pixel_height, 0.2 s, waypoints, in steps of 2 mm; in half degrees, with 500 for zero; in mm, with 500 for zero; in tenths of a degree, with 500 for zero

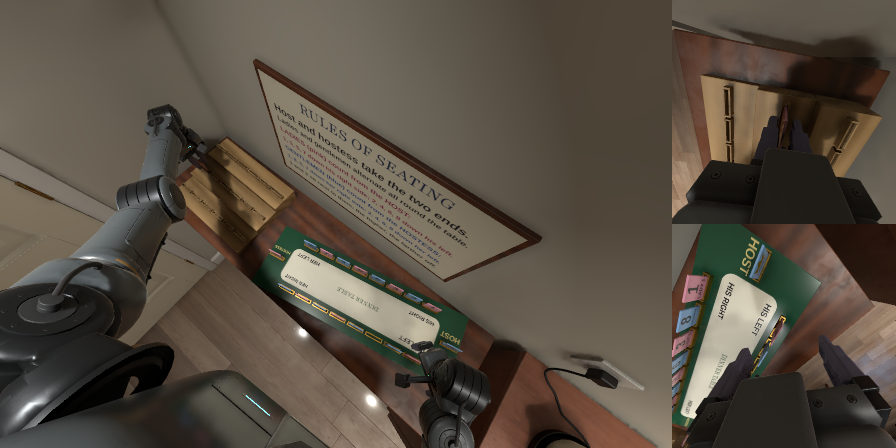R 221 737 -92, 0 100 0, 23 0 -97, 94. L -487 791 555, 0 100 0, 64 0 77, 20. Base. Camera 1673, 0 93 37, 100 0 0

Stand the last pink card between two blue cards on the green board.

R424368468 L200162441500500500480
